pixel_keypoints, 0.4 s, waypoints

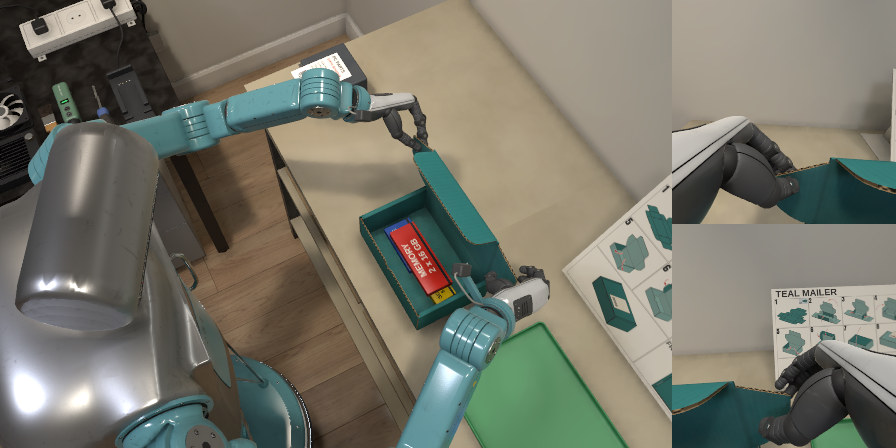R 289 86 1093, 0 -25 97, 100 -9 -2, 36, tips 16 20 125, 21 72 126, 4 69 125. L 156 -151 1225, 55 72 43, -66 69 -31, 0, tips 14 -39 124, 21 -49 125, 4 -54 125. Base. Camera 1209, -6 -46 -89

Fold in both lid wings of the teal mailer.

R655615504641574504665581499t499508500i500489500m500498499 L532330484571402490575386493t507463479i498523486m501514493 B500500500
